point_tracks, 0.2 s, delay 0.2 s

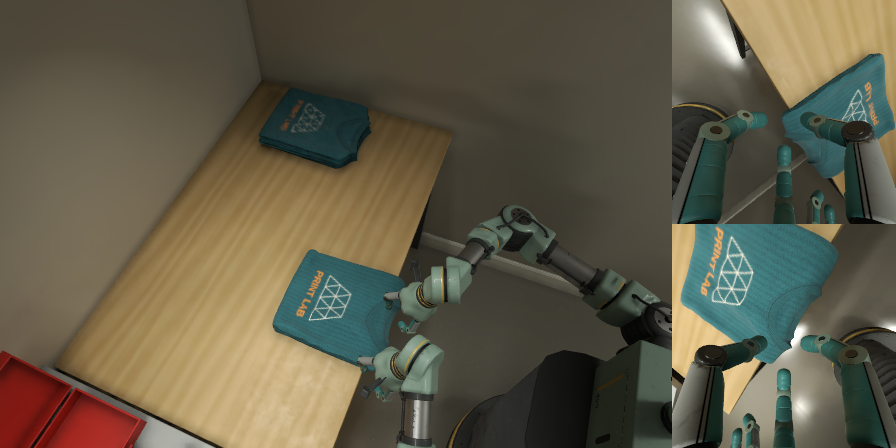R 166 226 1215, -29 40 87, 87 48 7, 44, tips 0 -30 147, 26 15 147, -26 15 147. L 97 360 1130, -29 40 87, -87 -48 -7, 44, tips 0 30 146, 26 -15 147, -26 -15 147. Base. Camera 1297, -3 -54 -84
0: (420.4, 298.6, 1.111)
1: (388.6, 305.0, 1.213)
2: (410.3, 316.8, 1.217)
3: (0.000, -0.030, 0.147)
4: (0.026, 0.015, 0.147)
5: (-0.026, 0.015, 0.147)
10: (395.7, 366.8, 1.026)
11: (363.8, 367.5, 1.128)
12: (387.0, 379.8, 1.132)
13: (0.000, 0.030, 0.146)
14: (0.026, -0.015, 0.147)
15: (-0.026, -0.015, 0.147)
base: (0.000, 0.000, 0.000)

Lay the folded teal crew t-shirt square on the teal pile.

0: (421.7, 298.2, 1.115)
1: (384.6, 301.3, 1.215)
2: (414.6, 318.4, 1.223)
3: (0.000, -0.046, 0.147)
4: (0.040, 0.023, 0.147)
5: (-0.040, 0.023, 0.147)
10: (397.0, 366.6, 1.029)
11: (359.2, 363.4, 1.130)
12: (392.2, 381.4, 1.138)
13: (0.000, 0.047, 0.146)
14: (0.041, -0.023, 0.147)
15: (-0.041, -0.024, 0.147)
base: (0.001, 0.000, 0.000)
